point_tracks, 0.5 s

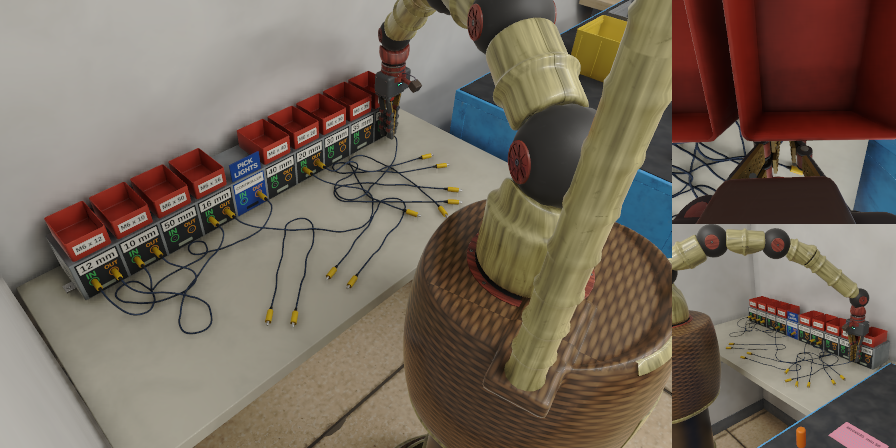R 154 -270 1520, 2 74 67, 72 -47 50, 11. Base. Camera 883, -2 -74 -68
0: (391.1, 89.9, 1.440)
1: (385.3, 130.3, 1.512)
2: (392.6, 126.1, 1.528)
base: (0.000, 0.000, 0.000)

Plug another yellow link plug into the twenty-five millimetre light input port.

0: (387.7, 86.8, 1.445)
1: (382.8, 126.0, 1.522)
2: (387.5, 123.3, 1.532)
